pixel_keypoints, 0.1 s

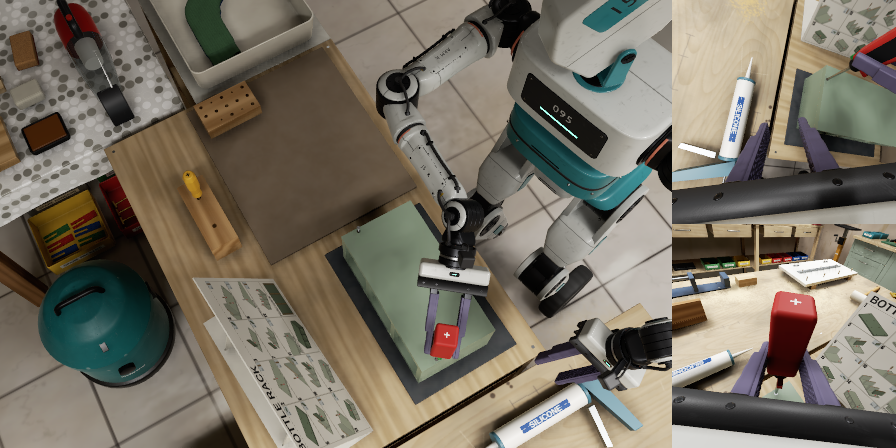R 202 238 1377, -13 98 16, -98 -14 10, 42. L 410 272 1366, -43 33 84, -71 -70 -8, 44. Base. Camera 1628, -5 -39 -92

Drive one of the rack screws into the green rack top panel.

R613600510615692512589684512 L759698501701697501724732501
